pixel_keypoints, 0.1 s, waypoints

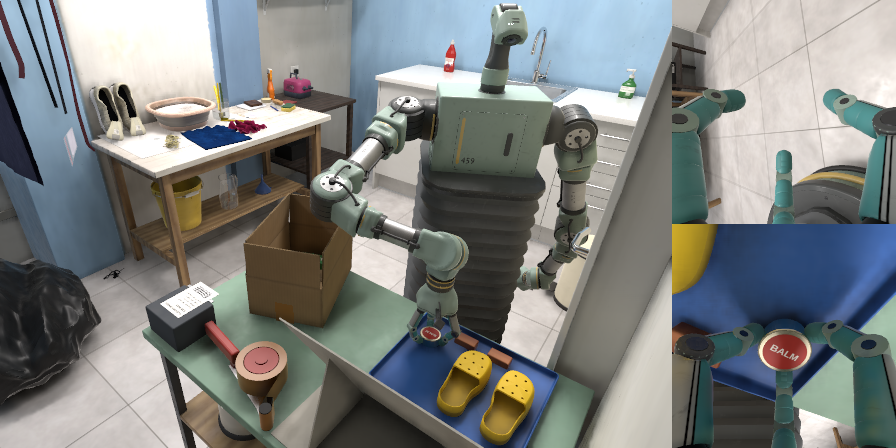R 225 263 1030, -2 86 50, -77 -33 54, 44, tips 0 -29 146, 26 15 146, -26 15 146. L 736 228 1805, -1 13 99, 84 54 -6, 80, tips 0 48 147, 41 -24 146, -42 -24 146. Base. Camera 1544, 1 -87 -50

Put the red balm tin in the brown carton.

R598583480600652484581637477t500512496i485491494m516491494 L687580500686591500663569500t500499500i501500501m500500500 B500500500
